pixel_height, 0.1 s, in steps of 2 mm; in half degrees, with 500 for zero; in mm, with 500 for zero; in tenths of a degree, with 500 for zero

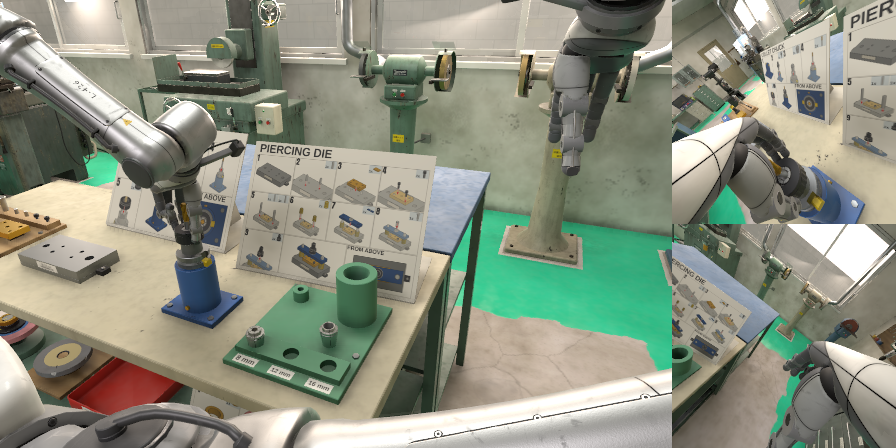R 250 150 488, 0 100 0, 41 0 91, 104, tips 9 -10 133, 25 112 135, 7 113 135, -11 113 131. L -287 372 752, 2 100 0, 66 -1 -75, 56, tips 13 -15 134, 25 -87 136, 7 -87 136, -11 -43 71. Base. Camera 1400, -1 44 90, 100 3 0

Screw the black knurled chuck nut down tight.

R562145625t500500500 L188229513500455502492t501495500i500505500m500506500r500500500 B500500500
